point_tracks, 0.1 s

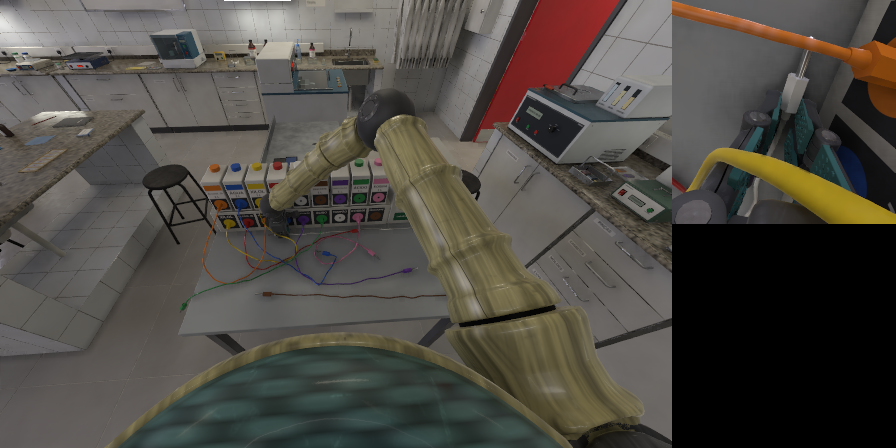R -231 38 985, -4 44 89, -7 -89 44, 15. Camera 776, 0 -67 -74
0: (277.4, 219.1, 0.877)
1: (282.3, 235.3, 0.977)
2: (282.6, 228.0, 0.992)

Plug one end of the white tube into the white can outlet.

0: (277.0, 218.9, 0.875)
1: (282.1, 233.6, 0.978)
2: (282.2, 229.4, 0.987)
